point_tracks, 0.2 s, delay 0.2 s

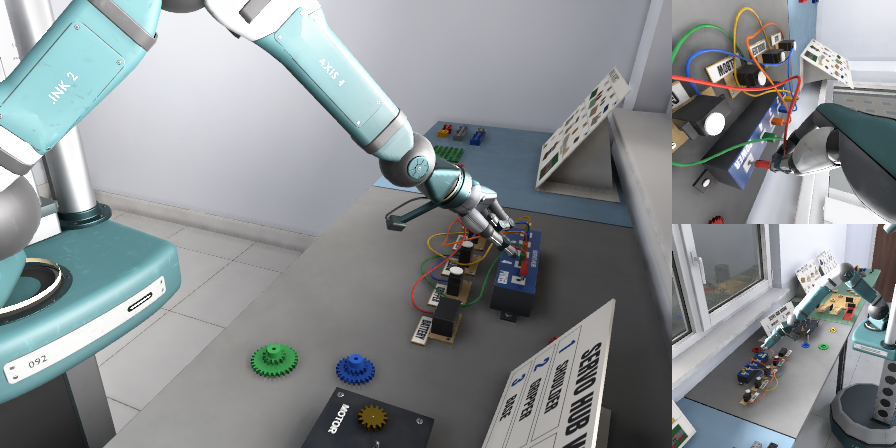R 272 38 747, 62 78 -1, 49 -39 78, 0, tips 13 41 126, 17 49 125, 6 45 62. Base. Camera 452, 1 -90 -44
0: (461.0, 187.0, 0.748)
1: (507.6, 249.9, 0.739)
2: (510.3, 244.5, 0.755)
3: (0.013, 0.041, 0.126)
4: (0.017, 0.049, 0.125)
5: (0.006, 0.045, 0.062)
base: (0.000, 0.000, 0.000)

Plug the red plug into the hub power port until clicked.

0: (461.3, 184.6, 0.746)
1: (508.0, 247.6, 0.738)
2: (510.7, 242.2, 0.753)
3: (0.017, 0.060, 0.119)
4: (0.020, 0.035, 0.119)
